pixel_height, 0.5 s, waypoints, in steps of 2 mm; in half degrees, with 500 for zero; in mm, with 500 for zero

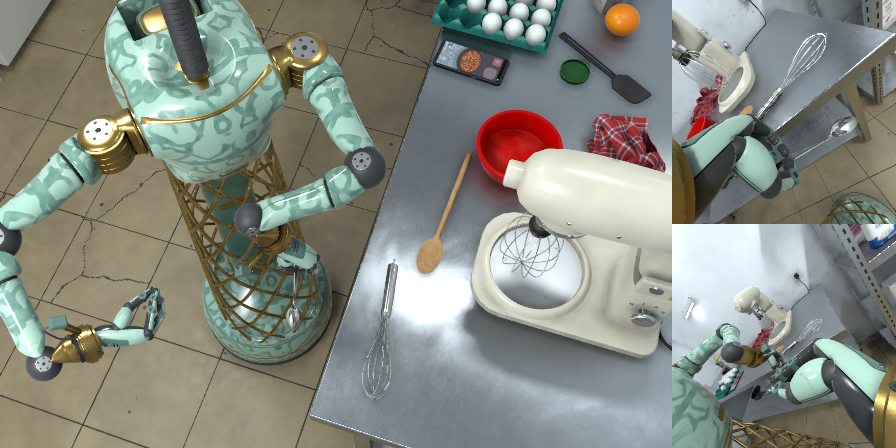R -347 1164 447, 39 5 92, 89 26 -39, 0, tips 12 34 104, 18 40 105, 3 41 105. L -116 1309 546, -15 99 4, -98 -16 13, 0, tips 15 -28 91, 16 -44 92, 5 -33 62. Camera 2273, -3 90 44, 100 3 0

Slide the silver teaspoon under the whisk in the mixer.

R153293555500500500500t501503499i501501500m500500500 L319243514497482494500t501491496i502508495m500500500
